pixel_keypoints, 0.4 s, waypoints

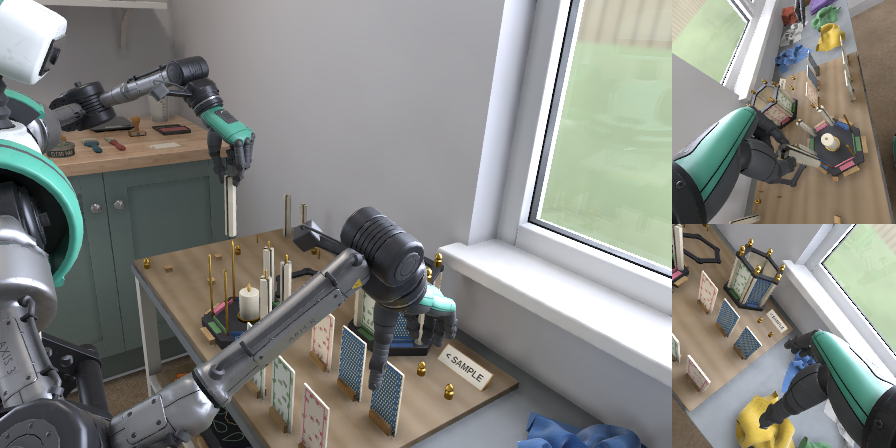R 79 163 662, -5 92 40, 56 -30 77, 96, tips 15 -12 123, 21 106 124, 4 106 125, -13 107 122, -28 104 102. L -210 -90 1047, -5 92 38, -90 -21 39, 6, tips 15 -31 124, 16 -61 125, 6 -43 68, -10 -40 61, -20 -37 57. Base. Camera 637, 4 -92 -38

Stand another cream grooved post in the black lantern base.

R571567500t500500500i500500500m500500500r500500500l500500500 L393350502390437501399440503t502482494i503517493m500500500r500500500l501500500 B500500500
